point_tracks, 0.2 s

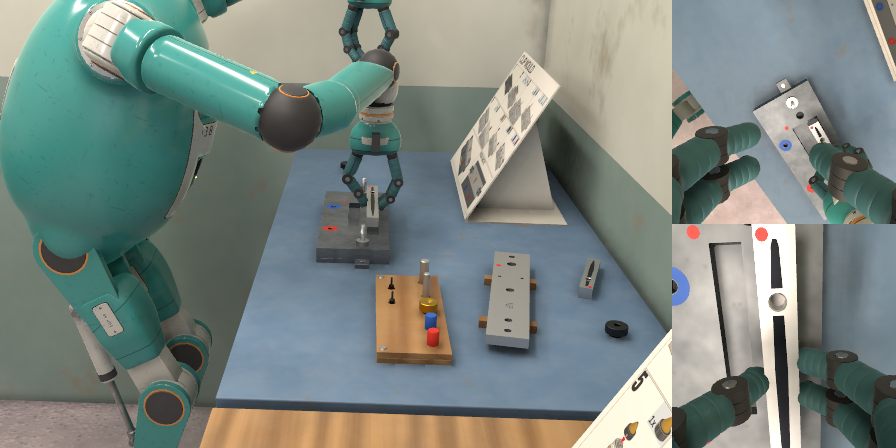R 67 -44 1512, -2 94 35, 100 3 -2, 14, tips 0 -17 144, 12 14 146, -12 14 146. L 62 -324 1593, -1 94 33, 82 20 -54, 30, tips 0 24 145, 12 -22 147, -12 -22 147. Base. Camera 533, 2 -94 -34
0: (374.5, 134.1, 1.470)
1: (362.9, 198.3, 1.513)
2: (381.6, 198.7, 1.512)
3: (0.000, -0.017, 0.144)
4: (0.012, 0.014, 0.146)
5: (-0.012, 0.014, 0.146)
10: (369.0, -11.7, 1.553)
11: (378.7, 54.6, 1.580)
12: (356.9, 52.3, 1.606)
13: (0.000, 0.024, 0.145)
14: (0.012, -0.022, 0.147)
15: (-0.012, -0.022, 0.147)
base: (0.000, 0.000, 0.000)

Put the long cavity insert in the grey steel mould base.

0: (377.0, 136.1, 1.469)
1: (367.6, 200.0, 1.513)
2: (378.6, 200.5, 1.512)
3: (0.000, 0.006, 0.133)
4: (0.012, -0.006, 0.137)
5: (-0.012, -0.006, 0.137)
10: (369.0, -11.7, 1.553)
11: (378.7, 54.7, 1.579)
12: (356.7, 52.4, 1.607)
13: (0.000, 0.024, 0.146)
14: (0.012, -0.023, 0.147)
15: (-0.012, -0.023, 0.147)
